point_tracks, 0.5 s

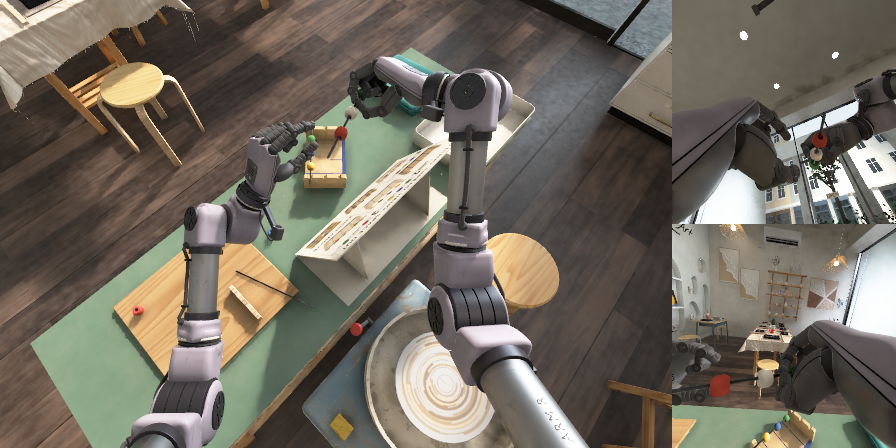R 34 -223 599, -68 27 68, -43 -90 -7, 0, tips 15 39 109, 21 51 110, 5 44 70, -11 41 62, -27 38 56. L -49 -159 586, 77 -59 23, 14 51 85, 23, tips 15 -20 124, 23 -72 125, 5 -44 74, -11 -40 66, -27 -38 59. Base. Head 0 65. Camera 806, 0 -43 -90
0: (407.5, 63.5, 0.518)
1: (355.7, 107.7, 0.600)
2: (351.1, 97.7, 0.599)
3: (0.015, 0.039, 0.109)
4: (0.021, 0.051, 0.110)
5: (0.005, 0.044, 0.070)
6: (-0.011, 0.041, 0.062)
7: (-0.027, 0.038, 0.056)
10: (252.8, 172.3, 0.558)
11: (310.2, 143.8, 0.604)
12: (305.1, 126.2, 0.568)
13: (0.015, -0.020, 0.124)
14: (0.023, -0.072, 0.125)
15: (0.005, -0.044, 0.074)
16: (-0.011, -0.040, 0.066)
17: (-0.027, -0.038, 0.059)
base: (0.000, 0.000, 0.000)
head: (0.000, 1.128)

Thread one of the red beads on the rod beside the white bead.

0: (421.7, 1.5, 0.432)
1: (359.1, 63.1, 0.514)
2: (353.8, 51.4, 0.513)
3: (0.016, 0.043, 0.106)
4: (0.020, 0.046, 0.107)
10: (253.3, 172.2, 0.558)
11: (310.6, 143.6, 0.604)
12: (305.4, 125.9, 0.567)
